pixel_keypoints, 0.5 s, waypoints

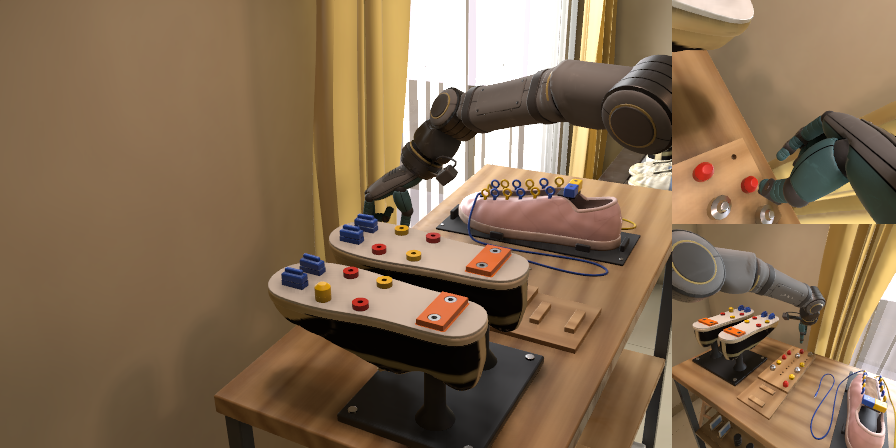R 80 16 1207, 6 91 42, -98 -3 20, 15, tips 13 20 105, 13 59 106, 5 36 62. Base. Camera 612, -6 -91 -42

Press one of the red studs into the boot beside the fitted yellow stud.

R547438521562544520538542521t500499499i500499500m500500500 B500500500
